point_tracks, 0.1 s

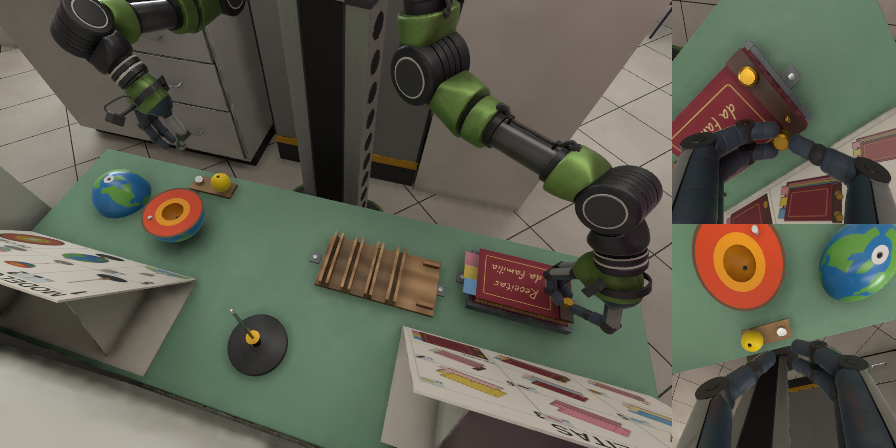R -346 -173 728, 1 55 84, -89 -37 26, 17, tips 0 -18 145, 12 16 146, -12 16 146. L 405 143 603, 1 55 84, 48 73 -49, 8, tips 0 13 129, 12 -13 131, -12 -12 131. Base. Camera 653, -1 -55 -83
0: (144.9, 92.3, 0.627)
1: (178.8, 144.1, 0.723)
2: (165.2, 138.7, 0.732)
3: (0.000, -0.018, 0.145)
4: (0.012, 0.016, 0.146)
5: (-0.012, 0.016, 0.146)
10: (610.7, 275.6, 0.502)
11: (571.9, 311.2, 0.596)
12: (559.1, 297.7, 0.610)
13: (0.000, 0.013, 0.129)
14: (0.012, -0.013, 0.131)
15: (-0.012, -0.012, 0.131)
base: (0.000, 0.000, 0.000)

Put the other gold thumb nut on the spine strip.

0: (144.7, 92.5, 0.627)
1: (178.6, 144.3, 0.723)
2: (165.0, 138.9, 0.732)
4: (0.012, 0.017, 0.146)
5: (-0.012, 0.017, 0.147)
10: (611.6, 276.2, 0.504)
11: (571.3, 309.3, 0.600)
12: (562.0, 299.8, 0.610)
13: (0.000, 0.008, 0.127)
14: (0.012, -0.010, 0.129)
15: (-0.012, -0.008, 0.129)
